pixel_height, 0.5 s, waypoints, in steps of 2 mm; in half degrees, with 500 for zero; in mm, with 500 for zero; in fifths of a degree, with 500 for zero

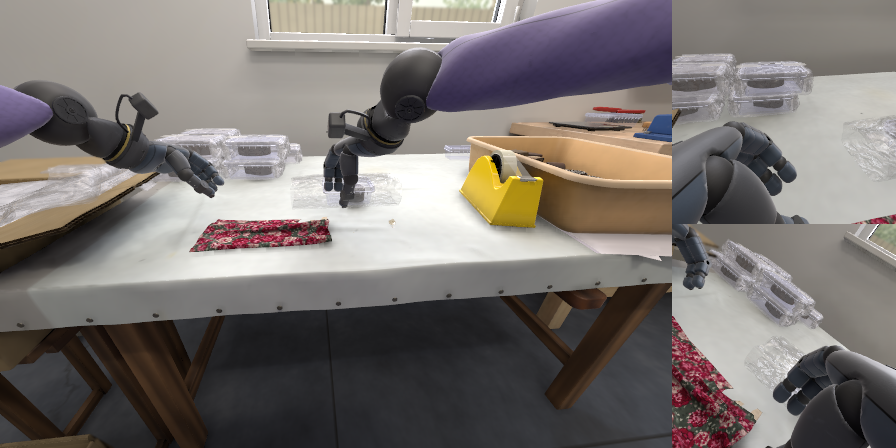R 5 150 407, -19 98 8, -31 -14 94, 41, tips 17 12 105, 26 68 107, 7 68 107. L -233 152 440, 62 78 11, 21 -3 -98, 30, tips 16 -18 105, 26 -63 106, 7 -63 106. Head -6 27. Camera 988, 0 47 89, 100 0 0

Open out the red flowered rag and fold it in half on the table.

R326204405493511489499t500500500i500499500m500500500 L210185418500500500501t500500500i500500500m500500500
